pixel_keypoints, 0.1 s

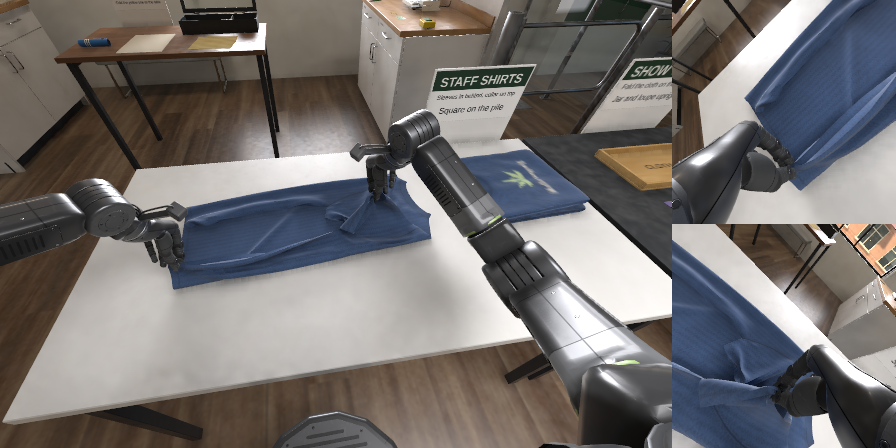R 101 -79 711, 3 75 66, -30 -62 72, 0, tips 17 39 125, 22 51 126, 8 50 126, -12 47 122, -28 49 109. L -360 86 629, 3 85 52, 12 51 -85, 0, tips 17 -38 126, 22 -54 126, 9 -53 126, -13 -47 122, -28 -49 109. Base. Head -9 46. Camera 588, 1 -67 -74

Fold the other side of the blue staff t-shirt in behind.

R537385552535451545532444545t504543475i496475487m497488493r500500500 L324482526341555523343549514t504456474i496526487m496513494r500500500l500500500 B500500500 E499500
